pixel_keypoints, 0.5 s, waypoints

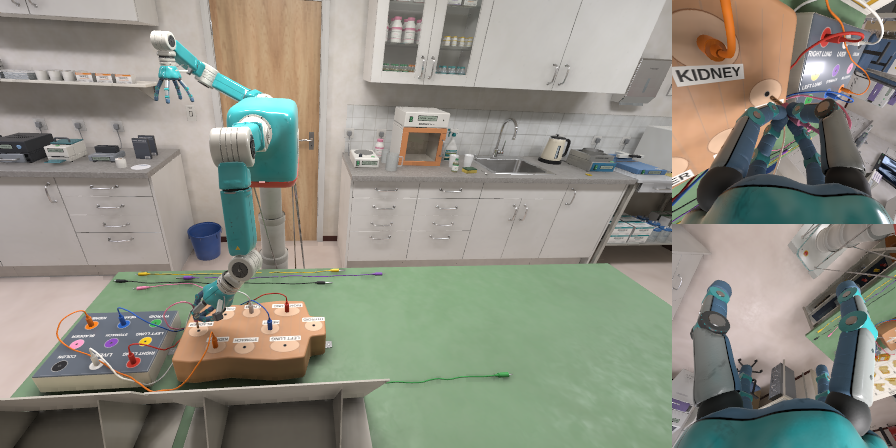R -690 -534 1324, -4 88 47, 9 47 -88, 126, tips 0 -73 123, 72 0 123, 0 72 123, -72 0 123. L -371 251 849, -66 69 29, -38 2 -92, 3, tips 0 13 120, 5 0 122, 0 -3 121, -14 0 122. Base. Camera 1625, 5 -88 -47

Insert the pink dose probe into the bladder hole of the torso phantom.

R333265500345309500332315500t500500500m500500500 L389599508363641512367638503t500480487i468500470m500530472r532500475 B500500500
